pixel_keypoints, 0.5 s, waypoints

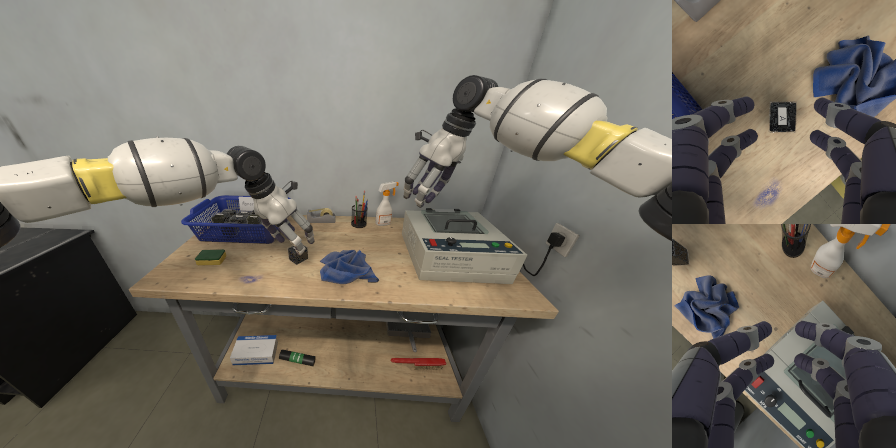R 308 -106 829, -21 73 65, 73 -32 60, 35, tips 29 -30 235, 29 30 234, -29 30 234, -29 -30 234. L -158 56 856, 28 67 69, 72 33 -61, 92, tips 29 59 234, 29 -59 234, -29 -58 234, -29 58 234. Camera 559, 0 -88 -47

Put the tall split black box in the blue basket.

R598412501577460496586453504t500501500i500500500m500500500r500500500 L446501525468539528453524518t500495500i500505500m500505500r500495500
